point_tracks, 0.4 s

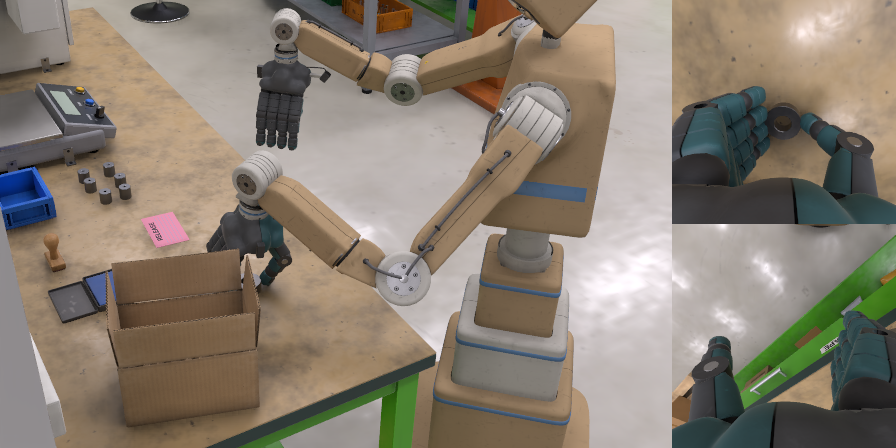R -129 -267 2247, -2 83 56, -25 53 -81, 156, tips 0 -96 181, 43 93 184, 14 93 184, -14 93 184, -43 93 184. L -179 110 1744, -13 75 64, 95 -9 29, 47, tips 0 37 179, 43 -35 183, 14 -35 183, -14 -36 183, -43 -35 183. Camera 1089, 2 -83 -55
0: (285.6, 79.9, 2.180)
1: (295.8, 107.8, 2.318)
2: (276.0, 137.1, 2.176)
3: (0.000, -0.096, 0.181)
4: (0.043, 0.093, 0.184)
5: (0.014, 0.093, 0.184)
6: (-0.014, 0.093, 0.184)
7: (-0.043, 0.093, 0.184)
10: (251.3, 232.7, 1.667)
11: (263.5, 274.6, 1.754)
12: (231.4, 278.2, 1.734)
13: (0.000, 0.037, 0.179)
14: (0.043, -0.035, 0.183)
15: (0.014, -0.035, 0.183)
16: (-0.014, -0.036, 0.183)
17: (-0.043, -0.035, 0.183)

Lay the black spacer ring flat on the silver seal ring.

0: (285.6, 80.0, 2.180)
1: (295.9, 107.8, 2.318)
2: (276.0, 137.1, 2.176)
10: (246.8, 217.7, 1.656)
11: (255.1, 258.2, 1.747)
12: (229.7, 258.6, 1.736)
13: (0.000, 0.017, 0.173)
14: (0.043, -0.025, 0.181)
15: (0.014, -0.025, 0.181)
16: (-0.014, -0.024, 0.181)
17: (-0.043, -0.024, 0.181)
